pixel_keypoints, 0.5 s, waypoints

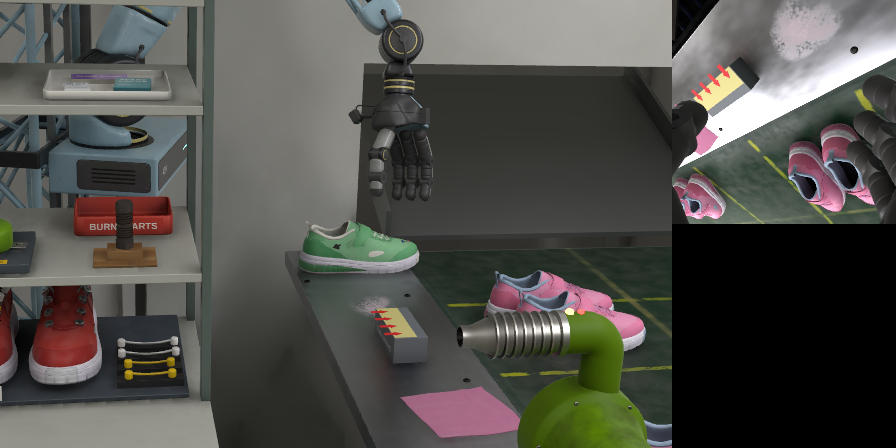R 114 -71 2153, -4 100 -1, 49 3 87, 118, tips 0 -74 176, 30 68 178, 0 68 178, -30 68 178. Base. Camera 802, 4 -95 -30

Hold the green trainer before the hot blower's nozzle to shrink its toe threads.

R532345547536443561533423561t500504500i500500500m500500500r500500500 B500500500
